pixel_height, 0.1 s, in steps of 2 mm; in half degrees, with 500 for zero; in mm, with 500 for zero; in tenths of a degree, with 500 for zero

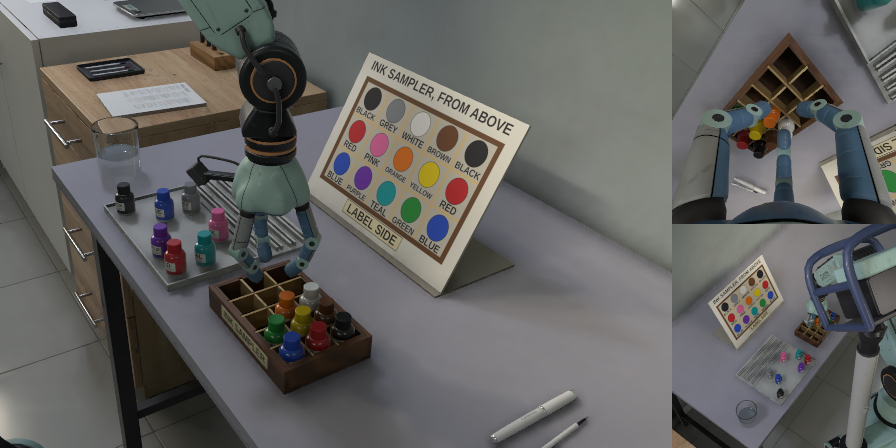R -60 504 755, 0 100 -1, 64 1 77, 35, tips 0 -26 147, 22 12 146, -22 13 146. Base. Camera 1343, 2 51 86, 100 -4 0

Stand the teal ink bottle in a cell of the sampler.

R248246420500500500499t500500500i500500500m500500500 B500500500
